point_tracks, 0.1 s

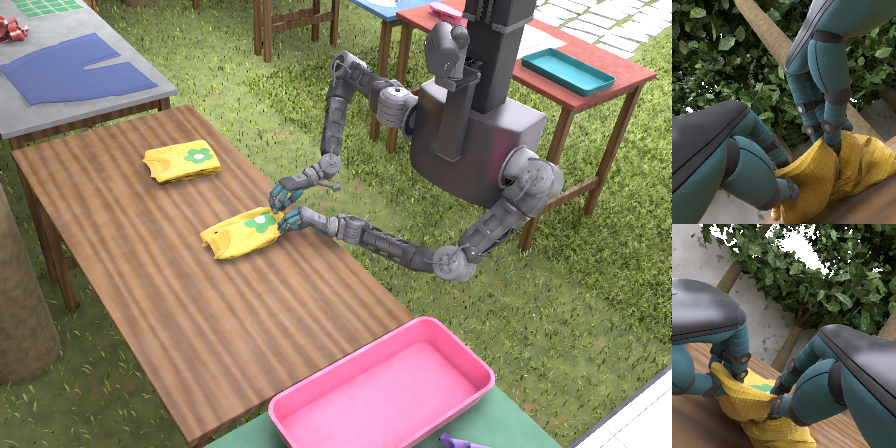R -184 -45 2037, -56 82 13, -54 -25 -80, 0, tips 16 42 124, 22 55 127, 2 49 125, -13 47 122. L -165 6 2002, -91 35 22, 41 69 60, 2, tips 14 -35 125, 22 -52 126, 2 -51 127, -13 -47 122. Base. Camera 1335, 6 -77 -63
0: (297.8, 177.3, 2.021)
1: (278.6, 209.5, 2.045)
2: (274.7, 207.8, 2.029)
3: (0.016, 0.042, 0.124)
4: (0.022, 0.055, 0.127)
5: (0.002, 0.049, 0.125)
6: (-0.013, 0.047, 0.122)
10: (316.7, 211.3, 1.975)
11: (283.3, 227.3, 2.008)
12: (280.0, 222.5, 1.995)
13: (0.014, -0.035, 0.125)
14: (0.022, -0.052, 0.126)
15: (0.002, -0.051, 0.127)
16: (-0.013, -0.047, 0.122)
base: (0.000, 0.000, 0.000)

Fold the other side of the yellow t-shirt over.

0: (297.9, 177.3, 2.021)
1: (278.6, 209.5, 2.045)
2: (274.7, 207.8, 2.029)
3: (0.020, 0.079, 0.103)
4: (0.018, 0.029, 0.114)
5: (0.005, 0.039, 0.119)
6: (-0.013, 0.050, 0.123)
10: (316.8, 211.3, 1.975)
11: (283.2, 227.1, 2.007)
12: (280.2, 222.7, 1.995)
13: (0.022, -0.080, 0.100)
14: (0.018, -0.027, 0.112)
15: (0.006, -0.035, 0.117)
